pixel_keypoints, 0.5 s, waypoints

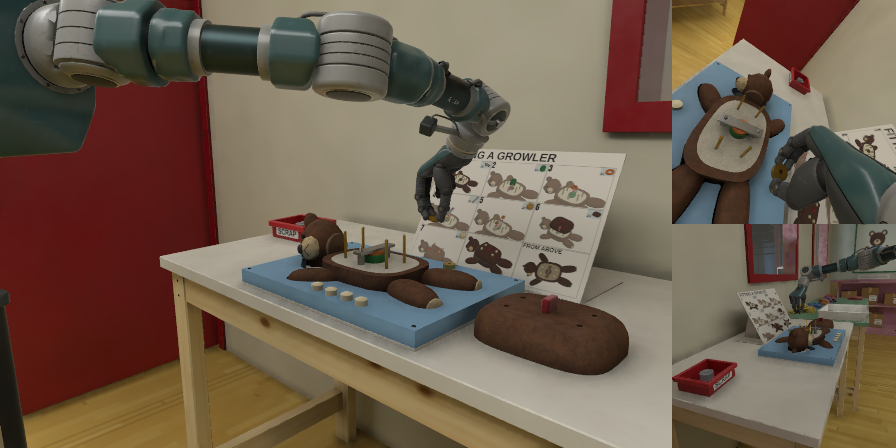R 191 -20 989, 3 98 19, -47 -16 87, 17, tips 15 30 124, 24 61 125, 6 62 125, -10 42 57, -22 42 52. Base. Camera 308, -2 -98 -20

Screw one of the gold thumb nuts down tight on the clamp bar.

R557392498562484515551485480t502518494i498490497m500490496r500500500l501499501 B500500500
